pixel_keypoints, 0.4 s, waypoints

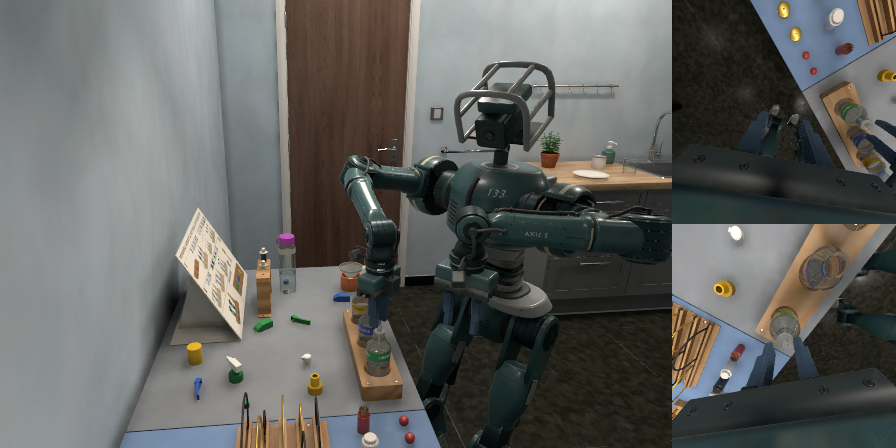R 99 219 1123, 1 95 31, 62 -25 75, 27. L 250 198 970, -1 94 33, -78 -21 58, 44. Base. Camera 753, 1 -94 -33

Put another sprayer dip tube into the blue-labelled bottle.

R519527534512603531526591534 L629564500 B500500500
